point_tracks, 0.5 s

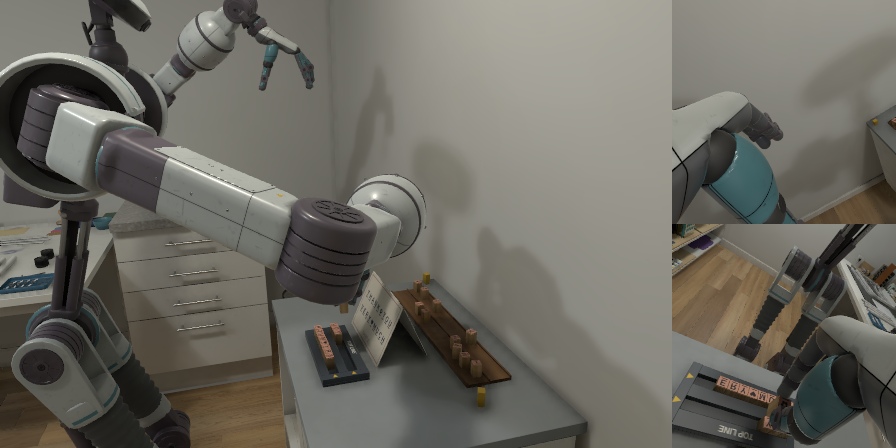R 18 163 1101, -1 95 30, -100 1 -4, 3, tips 21 42 153, 24 75 155, 9 55 79. L -151 -425 1502, 3 95 30, -97 10 -20, 119, tips 21 14 152, 30 -130 154, 6 -130 154. Base. Camera 619, -3 -95 -30
0: (343.7, 245.8, 1.064)
1: (348.1, 296.3, 1.101)
2: (337.9, 296.4, 1.100)
3: (0.021, 0.042, 0.153)
4: (0.024, 0.075, 0.155)
5: (0.009, 0.055, 0.079)
10: (282.6, 41.1, 1.466)
11: (262.3, 84.0, 1.487)
12: (307.8, 82.1, 1.516)
13: (0.021, 0.014, 0.152)
14: (0.030, -0.130, 0.154)
15: (0.006, -0.130, 0.154)
base: (0.000, 0.000, 0.000)

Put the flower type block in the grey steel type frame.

0: (339.1, 268.4, 1.085)
1: (342.7, 317.3, 1.121)
2: (334.0, 317.9, 1.118)
3: (0.024, 0.054, 0.149)
4: (0.026, 0.062, 0.151)
10: (282.7, 41.2, 1.466)
11: (262.3, 84.1, 1.487)
12: (307.8, 82.2, 1.515)
